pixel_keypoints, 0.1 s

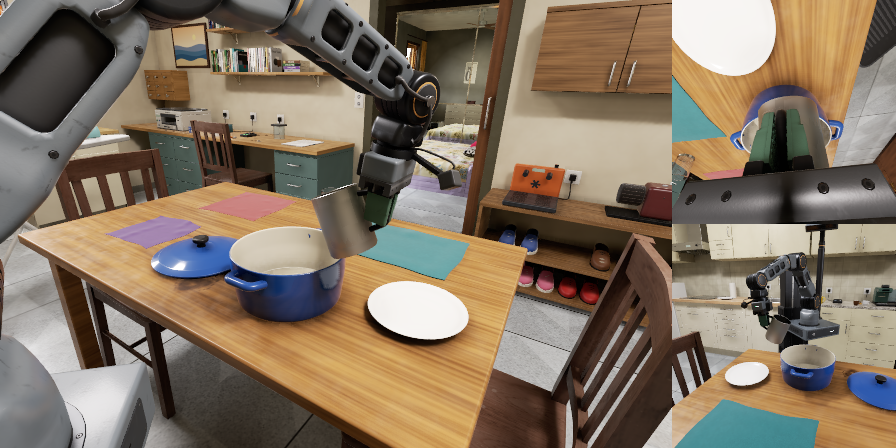R 71 -17 588, -16 89 42, -50 29 -81, 10. Camera 1191, 2 -93 -36

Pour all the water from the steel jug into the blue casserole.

R534361565532464541526468555
